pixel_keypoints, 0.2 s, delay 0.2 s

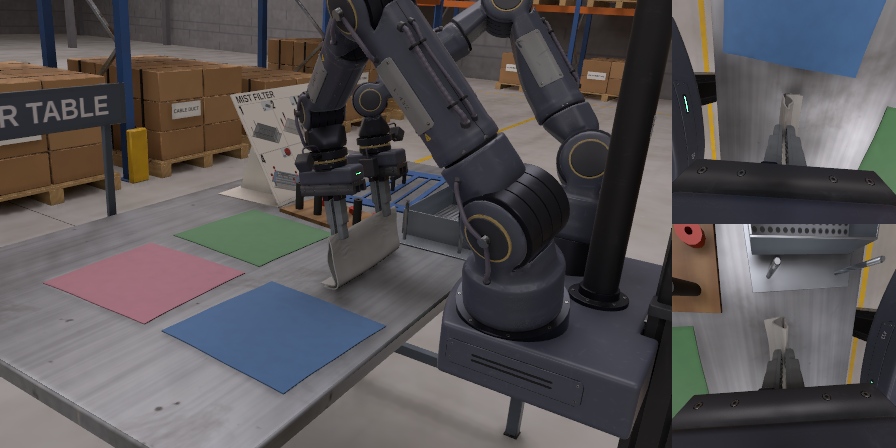R 96 -28 1287, 14 97 21, 84 0 -54, 4. L 7 15 1148, 14 97 21, -84 0 54, 4. Base. Camera 491, 5 -94 -33

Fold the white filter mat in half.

R558376477555464483562465486 L514397474511495481520497483 B500500500
